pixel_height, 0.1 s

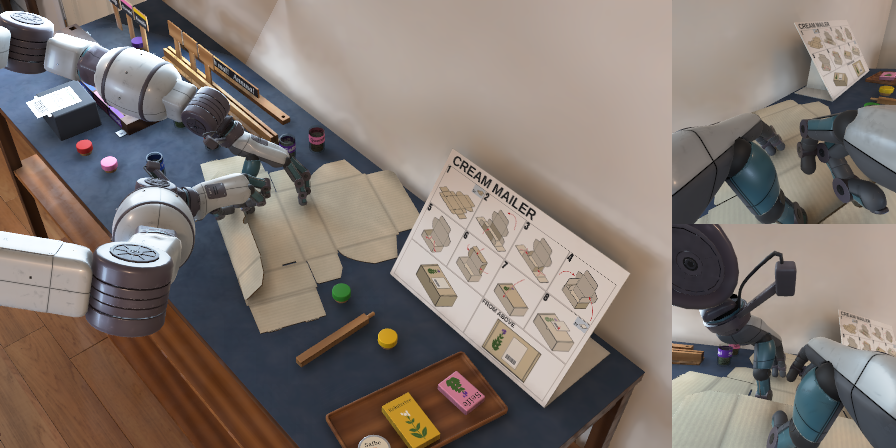R -200 1270 1315, 28 85 44, 91 -38 16, 33, tips 24 21 137, 24 94 138, 8 55 93. L -142 1299 1359, 12 93 -35, -98 5 -19, 98, tips 24 0 153, 30 -118 155, 7 -119 154. Base. Camera 1324, 0 71 70, 100 0 0

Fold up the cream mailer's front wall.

R236202068499499503501t496499503m500500501 L274205009500500500501t497501500i500500500m499501501
